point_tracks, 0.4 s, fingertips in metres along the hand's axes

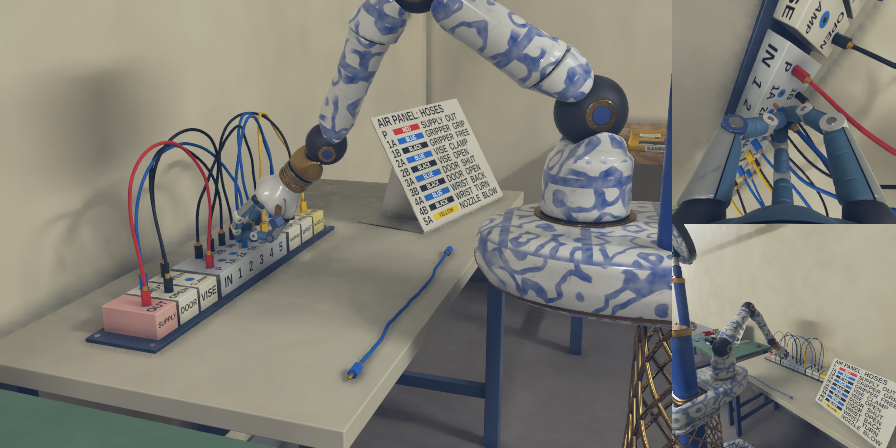R -175 17 1469, -63 63 45, -67 -74 9, 2, tips 0 -5 141, 11 2 144, -11 2 144. Base. Camera 530, -3 -96 -27
0: (280.7, 191.2, 1.415)
1: (246.8, 236.3, 1.468)
2: (239.1, 227.8, 1.470)
3 thumb: (0.000, -0.005, 0.141)
4 index: (0.011, 0.002, 0.144)
5 middle: (-0.011, 0.002, 0.144)
base: (0.000, 0.000, 0.000)

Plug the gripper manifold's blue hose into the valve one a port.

0: (264.8, 198.0, 1.433)
1: (232.4, 242.6, 1.487)
2: (223.0, 231.9, 1.489)
3 thumb: (0.000, 0.006, 0.135)
4 index: (-0.014, -0.006, 0.127)
5 middle: (0.014, -0.007, 0.127)
